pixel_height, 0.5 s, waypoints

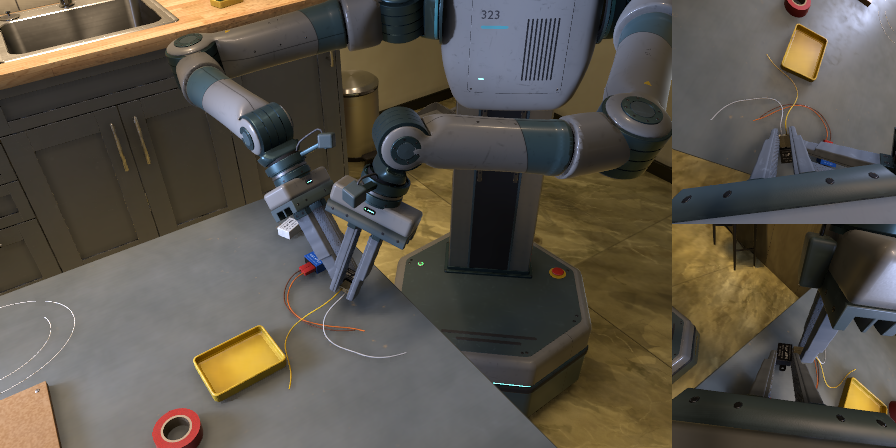R -37 640 726, 42 77 -49, -46 -28 -84, 27. L -33 634 678, -35 93 -10, -84 -27 47, 19. Camera 679, -5 60 80, 100 8 0

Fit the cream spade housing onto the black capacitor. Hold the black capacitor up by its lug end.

R338270043496504501474 L346283041504499498482
